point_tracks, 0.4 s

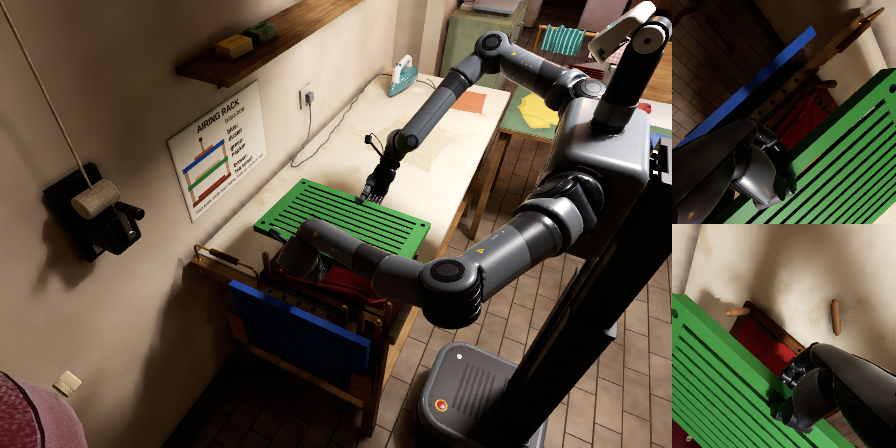R 78 -64 1282, -51 71 -49, -4 55 83, 17, tips 17 29 123, 25 64 125, 6 61 125, -14 60 121. L -39 75 1123, 43 -39 81, 24 -82 -52, 17, tips 16 -31 123, 25 -66 124, 6 -63 125, -14 -62 121. Base. Camera 1885, 0 -72 -69
0: (378.8, 176.0, 1.342)
1: (361.3, 198.3, 1.267)
2: (360.2, 205.5, 1.298)
3: (0.017, 0.029, 0.123)
4: (0.025, 0.064, 0.125)
5: (0.006, 0.061, 0.125)
6: (-0.014, 0.060, 0.121)
10: (297.4, 273.5, 1.025)
11: (321.7, 245.7, 1.113)
12: (318.5, 256.6, 1.132)
13: (0.016, -0.031, 0.123)
14: (0.025, -0.066, 0.124)
15: (0.006, -0.063, 0.125)
16: (-0.014, -0.062, 0.121)
base: (0.000, 0.000, 0.000)

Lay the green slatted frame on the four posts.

0: (375.8, 184.2, 1.357)
1: (358.7, 209.1, 1.290)
2: (358.3, 213.2, 1.309)
3: (0.019, 0.056, 0.113)
4: (0.024, 0.048, 0.119)
5: (0.006, 0.053, 0.122)
6: (-0.013, 0.055, 0.119)
10: (298.0, 287.6, 1.045)
11: (320.7, 260.5, 1.137)
12: (319.0, 266.9, 1.148)
13: (0.019, -0.054, 0.115)
14: (0.024, -0.052, 0.120)
15: (0.006, -0.055, 0.121)
16: (-0.014, -0.056, 0.119)
